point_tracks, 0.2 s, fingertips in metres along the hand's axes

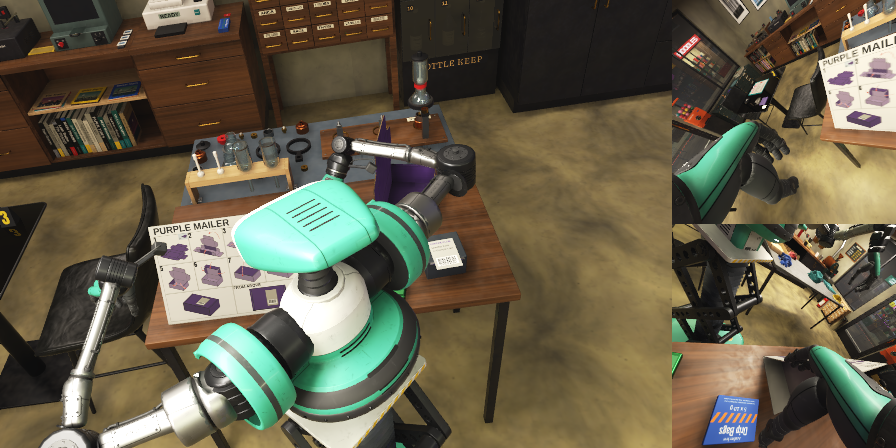R -11 -8 1587, 7 73 67, -59 58 -56, 96, tips 15 -12 123, 21 106 124, 4 106 125, -13 107 122, -28 105 102. L -471 185 1249, 7 74 67, 73 41 -54, 34, tips 15 -22 125, 21 -72 125, 4 -71 125, -13 -71 121, -28 -73 109. Base. Camera 2069, -12 -73 -67
0: (327.6, 187.9, 1.506)
1: (342.8, 208.9, 1.620)
2: (318.9, 232.1, 1.555)
3 thumb: (0.015, -0.012, 0.123)
4 index: (0.021, 0.106, 0.124)
5 middle: (0.004, 0.106, 0.125)
6 ring: (-0.013, 0.107, 0.122)
7 little: (-0.028, 0.105, 0.102)
10: (108.8, 268.3, 1.169)
11: (133.5, 310.6, 1.234)
12: (121.1, 298.9, 1.263)
13 thumb: (0.015, -0.022, 0.125)
14 index: (0.021, -0.072, 0.125)
15 middle: (0.004, -0.071, 0.125)
16 ring: (-0.013, -0.071, 0.121)
17 little: (-0.028, -0.073, 0.109)
base: (0.000, 0.000, 0.000)

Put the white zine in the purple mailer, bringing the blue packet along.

0: (332.4, 198.8, 1.555)
1: (342.5, 217.1, 1.674)
2: (328.1, 242.8, 1.597)
3 thumb: (0.015, -0.013, 0.123)
4 index: (0.021, 0.105, 0.124)
6 ring: (-0.013, 0.106, 0.122)
10: (108.7, 268.3, 1.169)
11: (133.4, 310.6, 1.234)
12: (121.0, 298.9, 1.264)
13 thumb: (0.014, -0.022, 0.125)
15 middle: (0.004, -0.072, 0.125)
17 little: (-0.027, -0.073, 0.109)
